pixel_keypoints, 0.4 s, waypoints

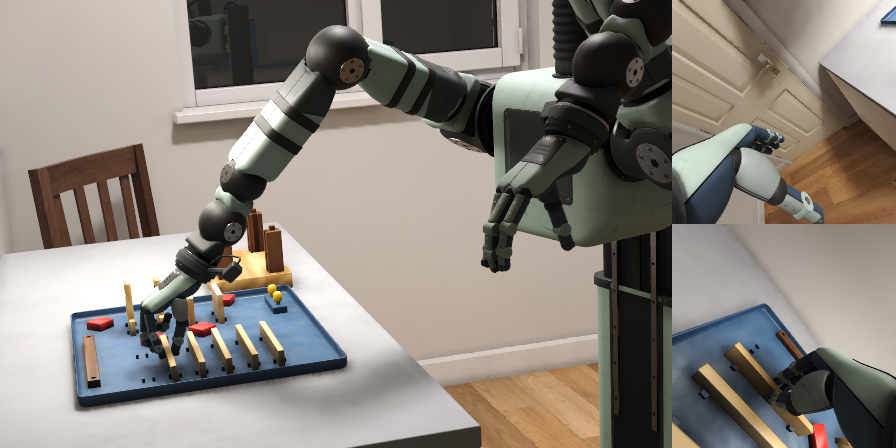R -247 184 1646, 6 98 21, -97 11 -23, 5, tips 12 31 105, 17 48 106, 2 48 107, -8 34 56. L 197 26 1137, 7 97 22, 86 -17 48, 81, tips 13 10 103, 18 -89 104, 3 -89 105, -11 -90 102. Base. Camera 554, -7 -97 -22

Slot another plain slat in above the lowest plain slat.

R323554499339671499325673499t498507497i499495498m501494498r500500499 L688363500 B500500500
